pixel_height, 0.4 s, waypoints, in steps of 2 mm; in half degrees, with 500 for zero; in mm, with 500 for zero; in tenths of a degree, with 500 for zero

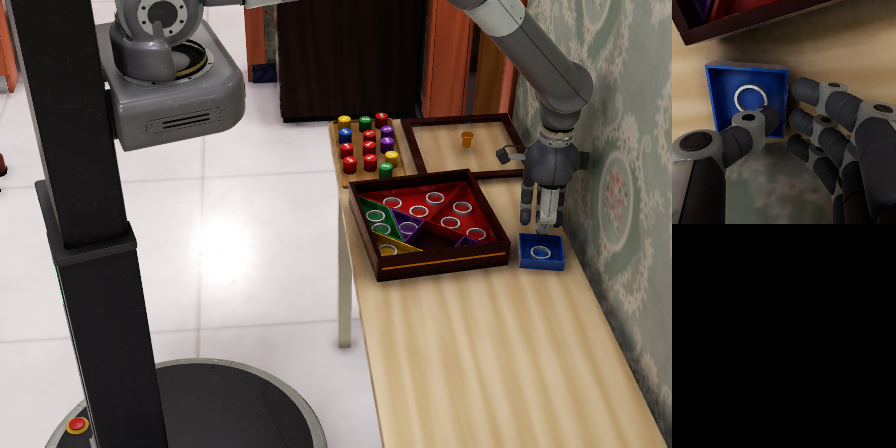R 395 1076 1442, -1 100 -5, 11 5 99, 8, tips 0 -17 176, 30 15 178, 0 15 178, -30 15 178. Base. Camera 1814, 0 60 80, 100 0 0

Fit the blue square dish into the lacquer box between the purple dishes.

R540229357500500500499t500500500i500500500m500500500r500500499
